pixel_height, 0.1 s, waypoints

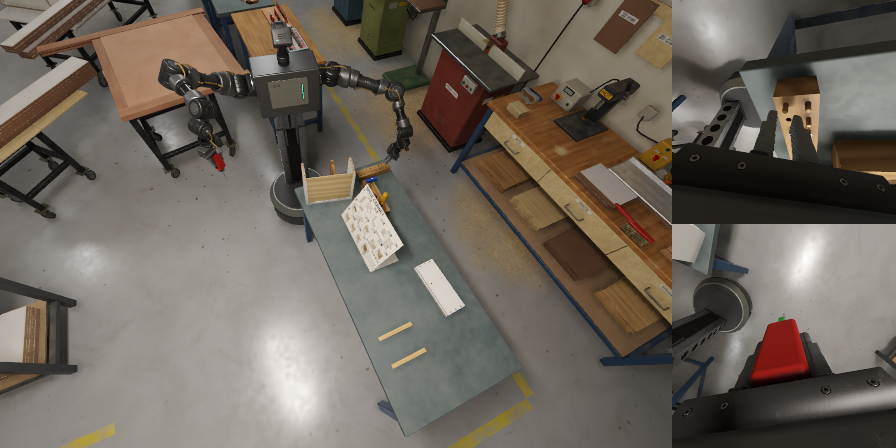R -536 1068 912, 0 100 0, -48 0 -88, 42. L 407 1496 1320, -34 94 0, 3 1 -100, 19. Base. Camera 1575, 3 88 48, 100 -4 0

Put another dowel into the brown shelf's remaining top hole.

R216160509500500501490 L385161066500500500500 B500500500
